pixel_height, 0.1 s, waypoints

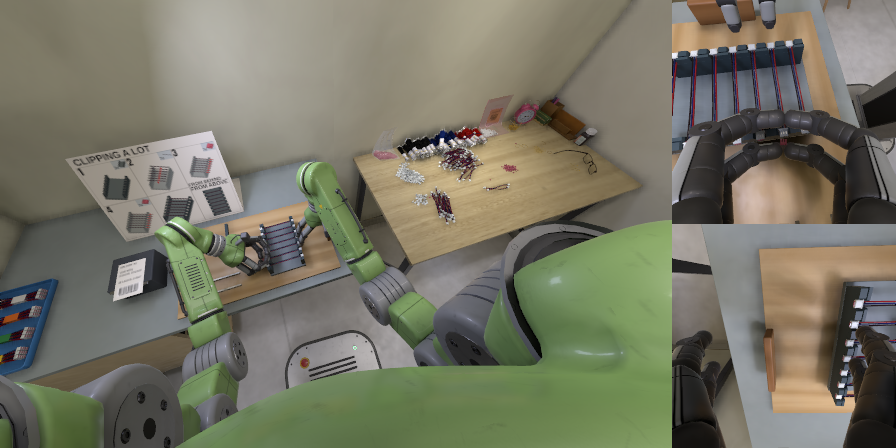R -44 643 370, 0 100 0, -95 0 -32, 126, tips 18 -78 144, 18 79 144, -18 78 144, -18 -78 144. L -223 672 291, 64 76 10, 16 0 -99, 0, tips 18 7 130, 18 -7 130, -18 -9 131, -18 8 131. Base. Camera 730, 0 85 53, 100 0 0

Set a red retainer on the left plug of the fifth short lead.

R322231087t500500500i500500500m500501499r500500501 L266258058496501499500t500499500i500501499m500503498r500496498 B500500500
